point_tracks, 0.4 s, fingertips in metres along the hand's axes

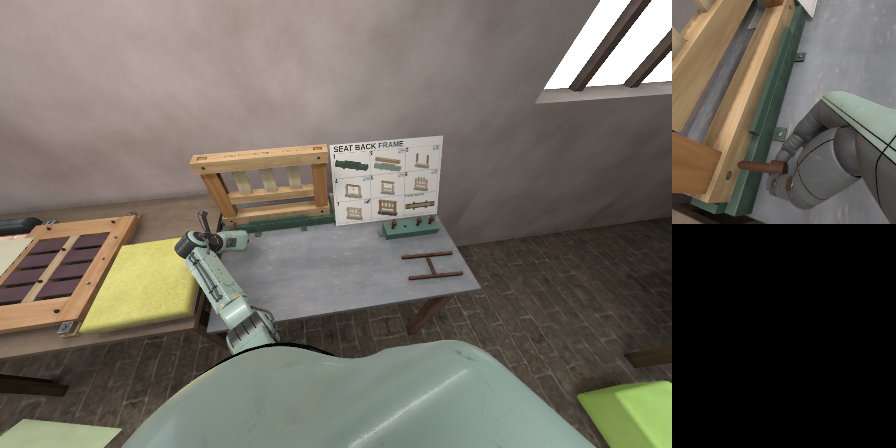R -422 40 932, -44 -9 89, 88 12 45, 6, tips 20 38 149, 22 72 150, 8 54 76, -13 52 68. Base. Head -40 50. Camera 833, 0 -64 -77
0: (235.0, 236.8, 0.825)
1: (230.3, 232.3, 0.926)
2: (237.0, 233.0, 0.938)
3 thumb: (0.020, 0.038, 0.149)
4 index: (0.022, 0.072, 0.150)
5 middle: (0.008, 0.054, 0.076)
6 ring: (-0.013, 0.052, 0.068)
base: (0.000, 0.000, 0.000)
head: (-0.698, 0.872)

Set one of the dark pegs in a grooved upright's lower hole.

0: (230.3, 240.3, 0.840)
1: (226.8, 233.2, 0.941)
2: (231.9, 234.1, 0.951)
3 thumb: (0.023, 0.055, 0.143)
4 index: (0.024, 0.056, 0.145)
5 middle: (0.008, 0.053, 0.077)
6 ring: (-0.013, 0.051, 0.068)
head: (-0.696, 0.872)
